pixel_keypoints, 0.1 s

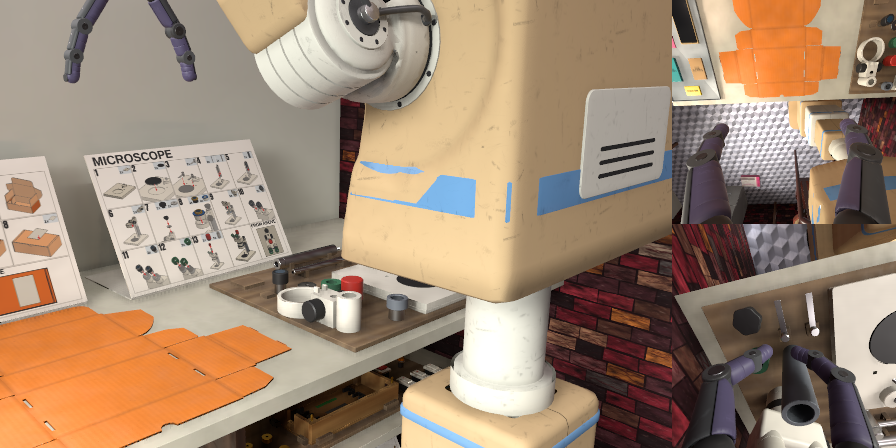R 325 42 1400, -1 97 24, -88 11 -47, 20, tips 0 -21 145, 0 15 145. L -240 -182 783, -1 97 24, 73 -16 67, 126, tips 0 75 146, 0 -74 147. Base. Camera 452, 1 -97 -24

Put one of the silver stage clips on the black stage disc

R655445500657526499645530501t500501501i500504501 L292124500 B500500500
